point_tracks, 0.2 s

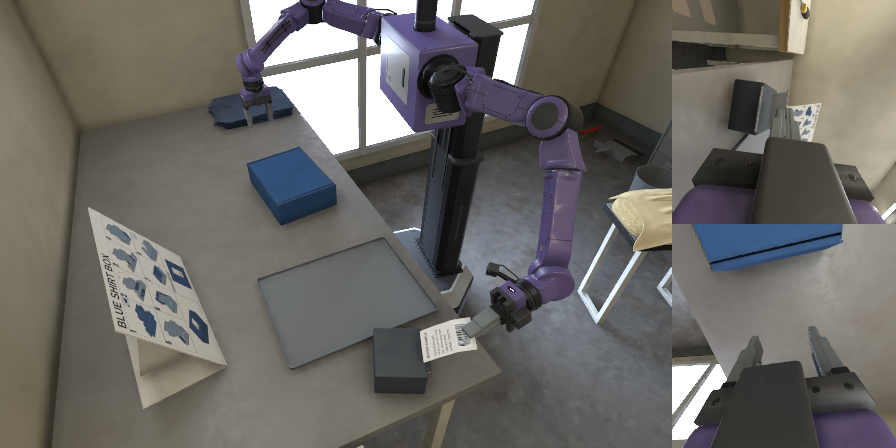R -274 -374 1527, 4 75 66, -87 35 -34, 67. L 275 220 861, -85 50 -14, -32 -72 -62, 0. Base. Camera 894, -5 -75 -66
0: (253.6, 87.9, 1.447)
1: (270.4, 116.5, 1.541)
2: (248.0, 122.9, 1.512)
10: (516.5, 299.6, 0.878)
11: (469.3, 327.8, 0.854)
12: (470.4, 333.3, 0.867)
base: (0.000, 0.000, 0.000)

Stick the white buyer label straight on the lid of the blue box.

0: (253.7, 87.8, 1.448)
1: (270.5, 116.4, 1.542)
2: (248.0, 122.8, 1.512)
10: (515.0, 295.7, 0.881)
11: (468.1, 323.7, 0.858)
12: (469.2, 329.2, 0.870)
